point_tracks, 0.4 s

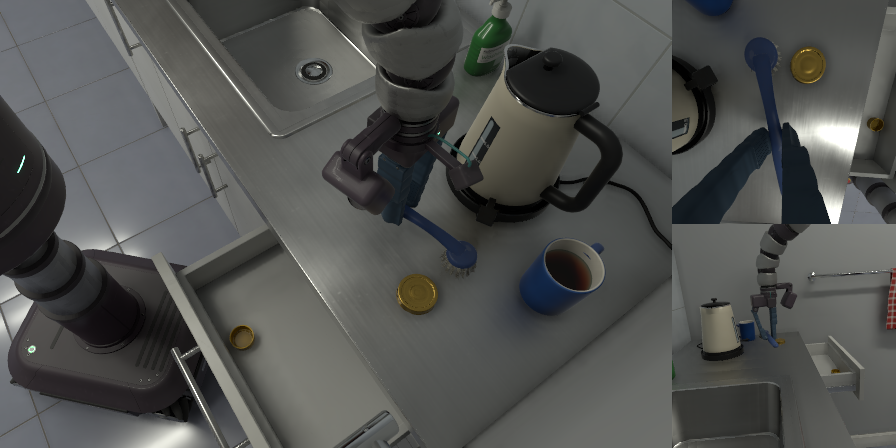R 83 -19 688, 1 53 85, -67 64 -38, 20. Camera 648, 2 -50 -87
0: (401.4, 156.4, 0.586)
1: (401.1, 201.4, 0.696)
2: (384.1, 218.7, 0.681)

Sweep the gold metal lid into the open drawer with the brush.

0: (391.0, 174.4, 0.601)
1: (388.0, 219.1, 0.707)
2: (379.8, 228.2, 0.699)
